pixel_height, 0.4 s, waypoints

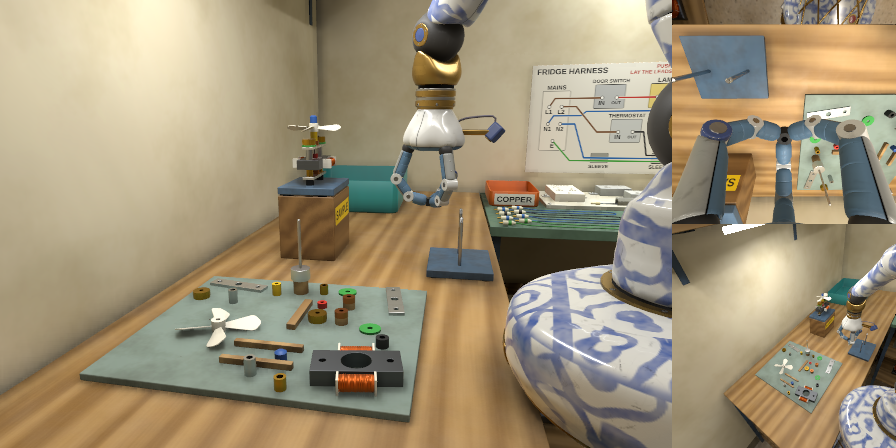R 147 156 755, -1 100 0, -69 -1 -73, 10, tips 0 -13 131, 12 7 132, -12 6 132. Base. Camera 290, 0 24 97, 100 1 0

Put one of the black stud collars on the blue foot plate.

R458198134501500499490t500505497i492495494m508496495 B500500500
